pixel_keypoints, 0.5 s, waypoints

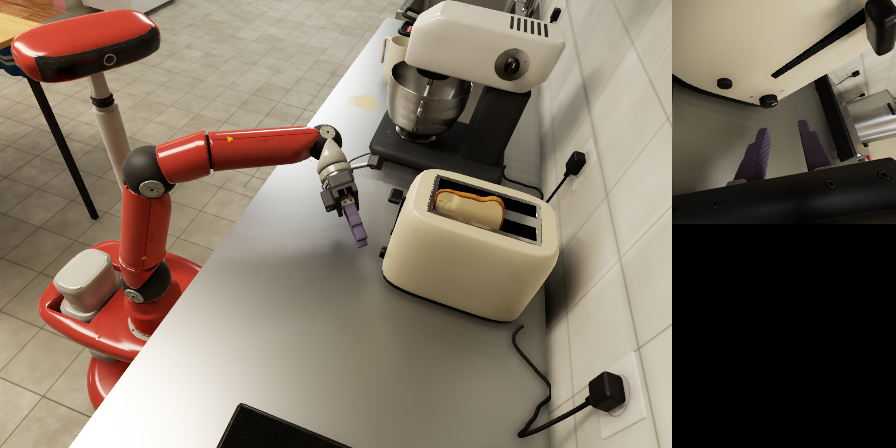R 48 27 794, 33 89 -32, -8 -31 -95, 34. Camera 1538, 11 -69 -72

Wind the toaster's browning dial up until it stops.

R508450515526535511526522513
